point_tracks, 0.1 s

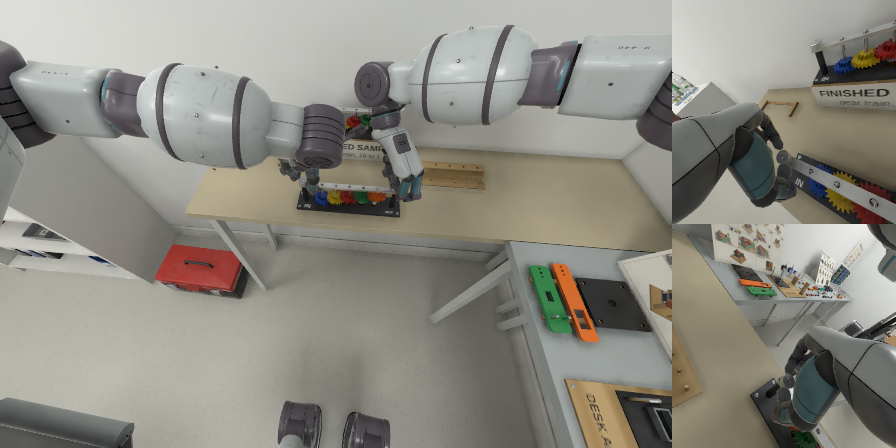R 157 -87 650, 0 54 84, 40 77 -50, 15, tips 24 33 133, 26 83 135, 9 54 93. L -90 -107 659, 1 54 84, 70 61 -39, 15, tips 24 -33 133, 26 -83 135, 9 -55 93. Base. Camera 577, 0 -54 -84
0: (406.3, 153.8, 0.550)
1: (391.8, 184.8, 0.659)
2: (398.9, 194.4, 0.642)
3: (0.024, 0.033, 0.133)
4: (0.026, 0.083, 0.135)
5: (0.009, 0.054, 0.093)
10: (294.5, 146.2, 0.558)
11: (305.3, 186.0, 0.653)
12: (296.8, 178.8, 0.666)
13: (0.024, -0.033, 0.133)
14: (0.026, -0.083, 0.135)
15: (0.009, -0.055, 0.093)
base: (0.000, 0.000, 0.000)

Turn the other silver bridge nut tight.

0: (406.6, 153.9, 0.549)
1: (392.1, 185.1, 0.659)
2: (398.7, 194.1, 0.642)
3: (0.024, 0.036, 0.133)
4: (0.026, 0.080, 0.135)
10: (294.7, 146.4, 0.559)
11: (304.9, 185.9, 0.654)
12: (297.2, 179.3, 0.666)
13: (0.024, -0.037, 0.133)
14: (0.026, -0.080, 0.135)
